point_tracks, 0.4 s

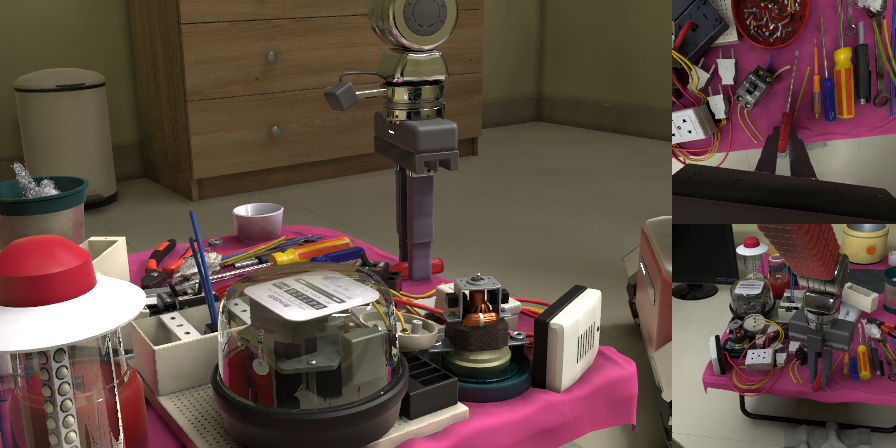R 88 46 900, 4 96 27, -28 -25 93, 16. Camera 307, -3 -96 -27
0: (412.8, 158.1, 0.868)
1: (420.1, 268.9, 0.884)
2: (408.1, 259.1, 0.917)

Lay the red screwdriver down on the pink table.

0: (413.9, 159.3, 0.868)
1: (423.5, 272.0, 0.878)
2: (406.9, 258.4, 0.924)
